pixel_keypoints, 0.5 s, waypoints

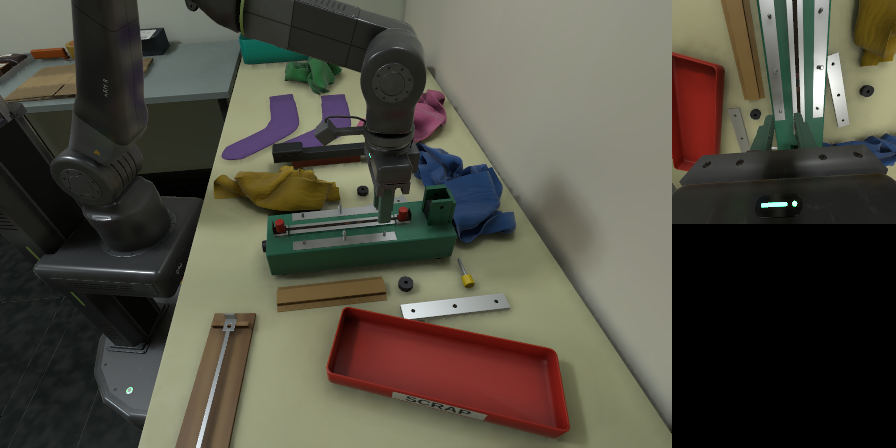R 76 -26 590, 3 71 71, -10 -70 71, 28. Base. Camera 529, -4 -71 -71

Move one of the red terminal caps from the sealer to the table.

R573374556569479550562452547 B500500500
